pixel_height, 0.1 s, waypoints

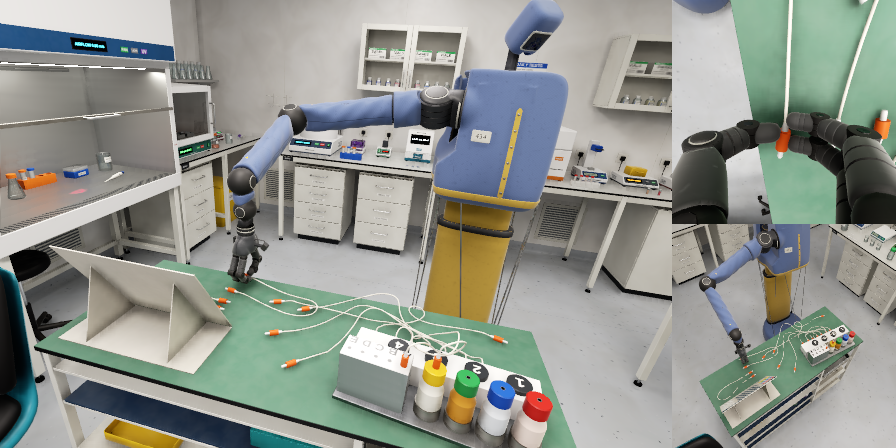R -276 696 1122, 0 100 -1, -39 -1 -92, 6, tips 0 -15 157, 15 12 160, -15 15 160. Base. Camera 718, 2 38 92, 100 -6 0

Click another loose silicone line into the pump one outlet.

R246272041500500499494t500510496i500492496m500490496 B500500499
